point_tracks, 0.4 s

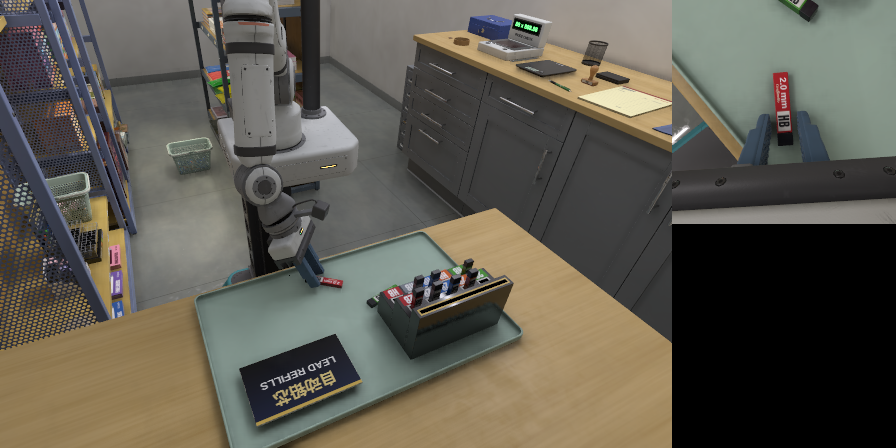R -41 101 812, 41 77 48, -20 60 -78, 26. Base. Camera 1460, 2 -79 -61
0: (285.7, 227.6, 0.754)
1: (317.1, 266.1, 0.830)
2: (311.5, 282.2, 0.794)
base: (0.000, 0.000, 0.000)

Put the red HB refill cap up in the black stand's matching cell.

0: (285.7, 228.5, 0.755)
1: (316.3, 268.9, 0.826)
2: (312.1, 280.9, 0.800)
